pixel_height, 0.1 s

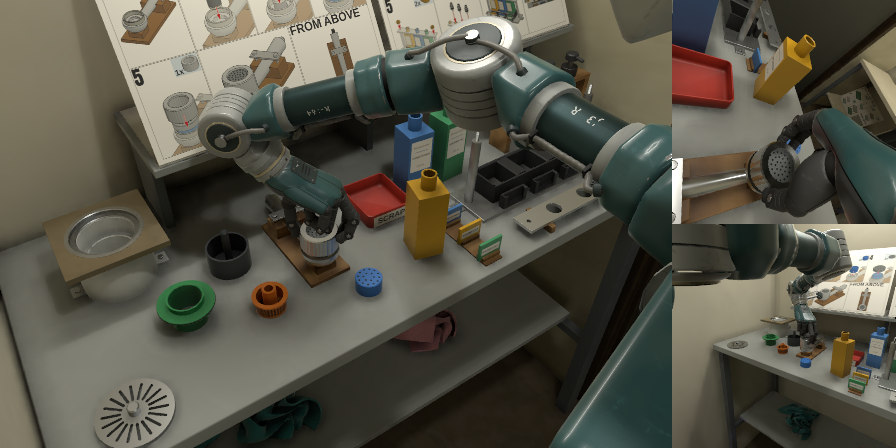R -44 600 677, 0 100 -1, 100 0 -9, 53, tips 15 12 125, 24 80 125, 6 80 125, -10 41 58, -21 40 52. Camera 680, -2 66 76, 100 3 0

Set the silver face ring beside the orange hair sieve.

R319230080500442500485t500515498i499492499m500492499r500501498l500501499
